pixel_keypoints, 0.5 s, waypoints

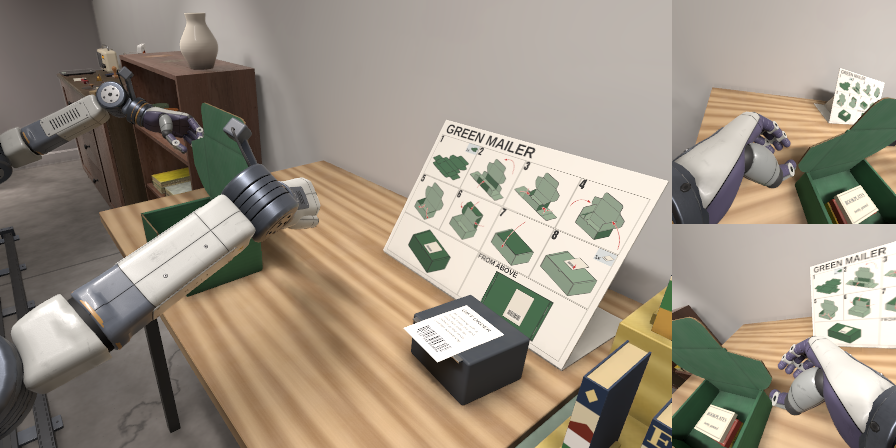R -103 -27 772, -47 22 86, 80 -30 51, 33, tips 15 22 124, 21 70 125, 4 71 125, -12 70 122, -28 72 109. L -345 -181 1092, 50 80 -34, -81 29 -51, 23, tips 16 -31 123, 21 -67 125, 4 -70 125, -12 -70 122, -27 -72 109. Base. Camera 1293, 0 -90 -44

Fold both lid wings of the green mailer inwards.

R470440509432475514450467501t501514497i500493499m500496499r500500500l500500500 L335329500343387498364380502t499507501i500498501m500501500r500500500l500500500 B500500500
